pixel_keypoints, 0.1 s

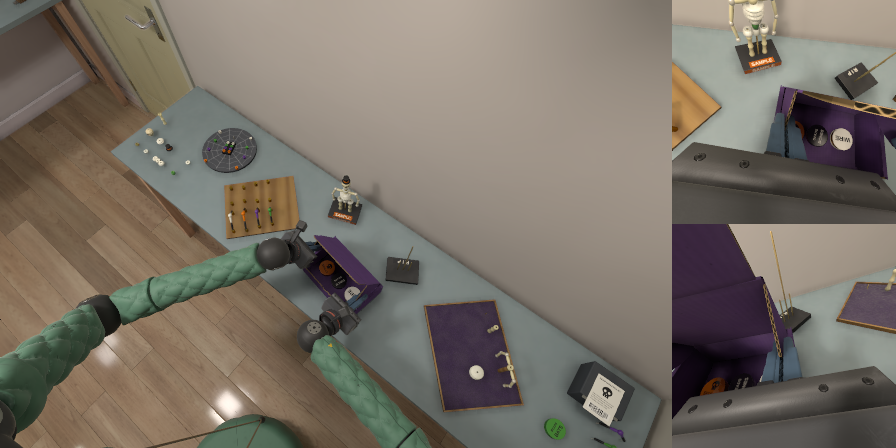R 80 222 1172, 69 -40 60, 68 64 -34, 2. L -66 72 1216, 50 -4 87, 64 69 -33, 2. Base. Camera 1266, 0 -45 -89

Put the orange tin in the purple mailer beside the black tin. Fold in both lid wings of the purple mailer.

R498641502523605499527609502 L455540503480535503477530501 B500500500
